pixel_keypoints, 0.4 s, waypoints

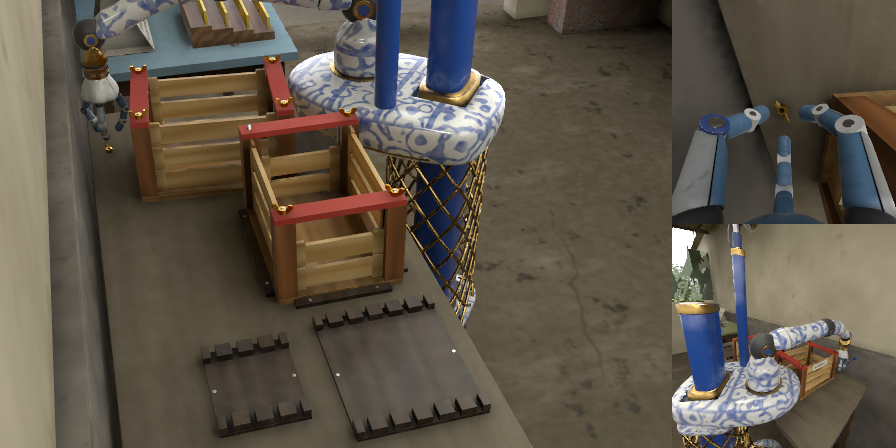R -566 -235 2190, 1 80 60, 92 23 -33, 40, tips 0 -28 147, 24 14 147, -24 14 146. Base. Camera 1953, 0 -80 -59

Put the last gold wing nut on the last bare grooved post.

R266323511263382510283390511t500499500i500500500m500500500 B500500500
